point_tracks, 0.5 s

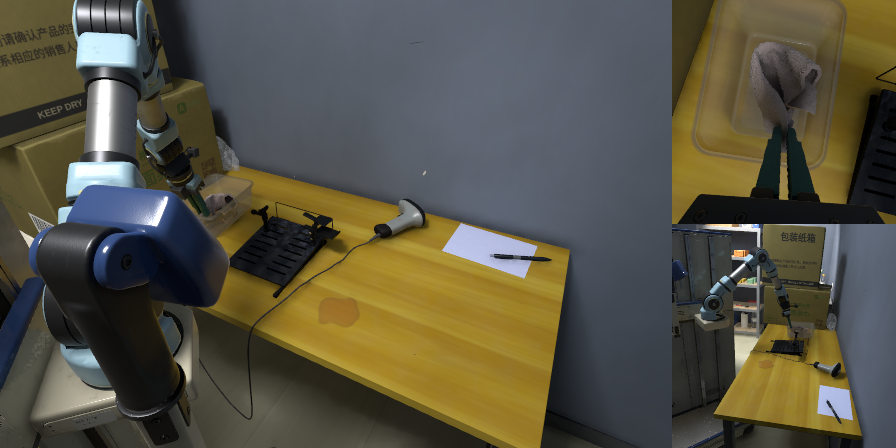R -374 -34 1160, 14 61 78, 94 16 -29, 7. Camera 695, -3 -82 -57
0: (184.4, 181.5, 1.067)
1: (198.3, 210.2, 1.164)
2: (206.3, 211.6, 1.157)

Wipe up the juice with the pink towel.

0: (174.1, 150.0, 1.012)
1: (189.9, 183.0, 1.109)
2: (197.7, 184.2, 1.102)
